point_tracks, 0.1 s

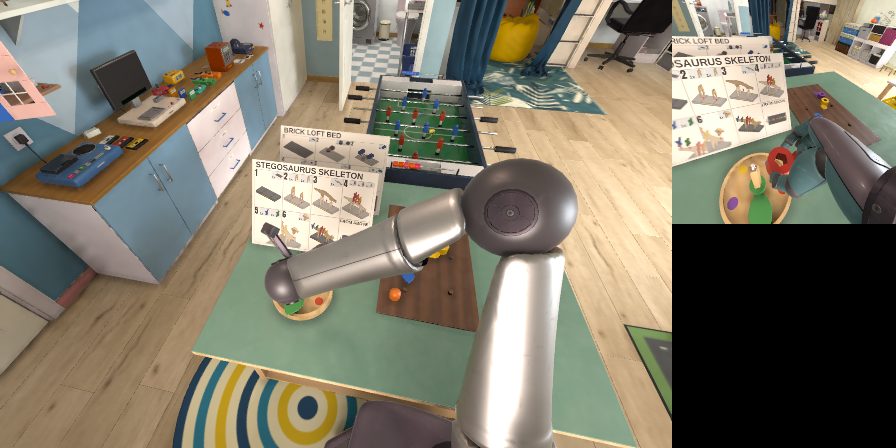R -65 96 724, -31 30 90, 79 -45 42, 23, tips 14 20 124, 16 71 125, 6 45 62, -10 43 56, -22 42 51. Base. Camera 811, 0 -68 -74
0: (321.9, 250.7, 0.615)
1: (302.4, 264.8, 0.715)
2: (316.3, 256.4, 0.733)
3: (0.014, 0.020, 0.124)
4: (0.016, 0.071, 0.125)
5: (0.006, 0.045, 0.062)
6: (-0.010, 0.043, 0.056)
7: (-0.022, 0.042, 0.051)
base: (0.000, 0.000, 0.000)

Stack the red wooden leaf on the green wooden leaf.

0: (304.7, 254.4, 0.615)
1: (293.6, 263.7, 0.724)
2: (303.5, 259.6, 0.732)
3: (0.017, 0.044, 0.118)
4: (0.018, 0.048, 0.118)
6: (-0.011, 0.043, 0.056)
